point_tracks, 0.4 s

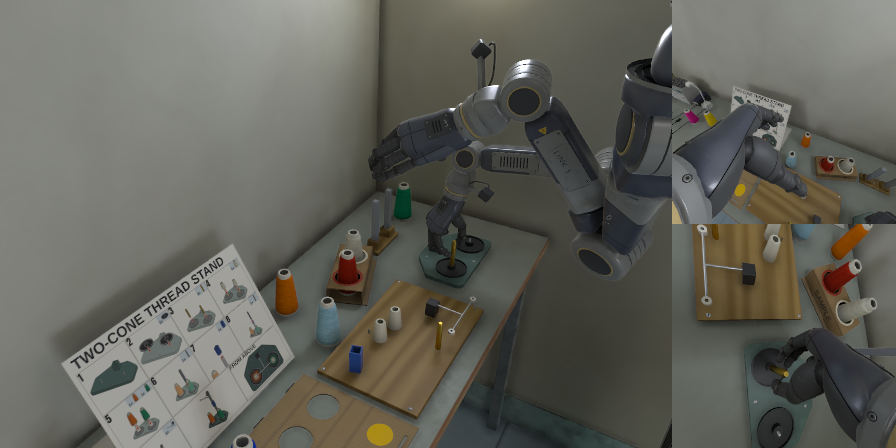R 290 56 1407, 38 72 59, -87 49 -4, 26, tips 15 26 124, 24 67 126, 6 67 125, -10 40 66, -21 39 59. L 122 -112 960, -13 37 92, 98 -8 17, 96, tips 15 12 123, 21 -106 124, 4 -106 125, -13 -107 122, -28 -104 102. Base. Camera 865, -2 -85 -53
0: (439.1, 210.4, 1.336)
1: (460.2, 241.2, 1.408)
2: (444.3, 250.4, 1.406)
3: (0.015, 0.026, 0.124)
4: (0.024, 0.067, 0.126)
5: (0.006, 0.067, 0.125)
6: (-0.010, 0.040, 0.066)
7: (-0.021, 0.039, 0.059)
10: (427.3, 118.3, 0.850)
11: (440.0, 154.9, 0.970)
12: (374.1, 158.9, 0.950)
13: (0.015, 0.012, 0.123)
14: (0.021, -0.106, 0.124)
15: (0.004, -0.106, 0.125)
16: (-0.013, -0.107, 0.122)
17: (-0.028, -0.104, 0.102)
base: (0.000, 0.000, 0.000)

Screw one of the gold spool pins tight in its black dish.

0: (453.5, 216.4, 1.312)
1: (454.6, 238.7, 1.419)
2: (450.9, 253.5, 1.394)
3: (0.015, 0.027, 0.124)
4: (0.024, 0.066, 0.126)
6: (-0.010, 0.040, 0.065)
7: (-0.022, 0.039, 0.060)
10: (427.2, 118.3, 0.850)
11: (440.0, 154.9, 0.970)
12: (374.0, 158.9, 0.950)
